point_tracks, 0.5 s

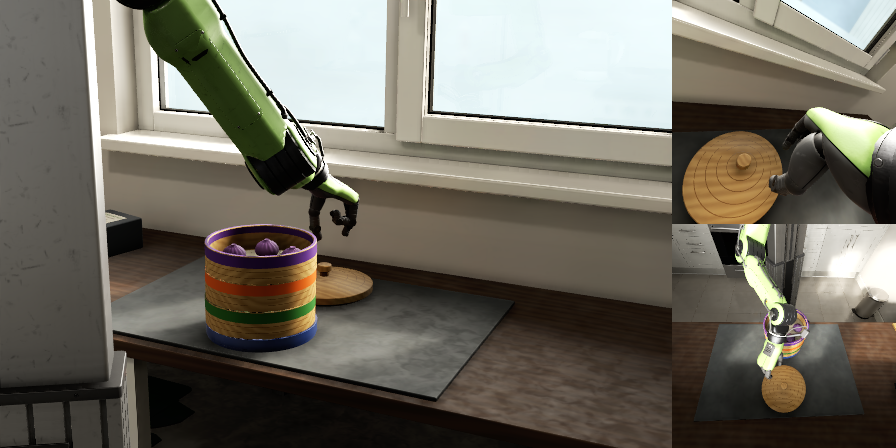R -7 16 1824, -7 90 43, 88 -15 45, 28, tips 15 17 124, 15 77 126, 6 43 74, -10 40 66. Camera 668, 1 -96 -28
0: (335.4, 174.4, 1.773)
1: (320.3, 232.9, 1.813)
2: (342.1, 229.2, 1.835)
3: (0.015, 0.017, 0.124)
4: (0.015, 0.077, 0.126)
5: (0.006, 0.043, 0.074)
6: (-0.010, 0.040, 0.066)

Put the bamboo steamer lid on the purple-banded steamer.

0: (326.7, 189.8, 1.849)
1: (315.6, 248.9, 1.873)
2: (332.5, 243.5, 1.906)
4: (0.015, 0.076, 0.125)
5: (0.006, 0.044, 0.074)
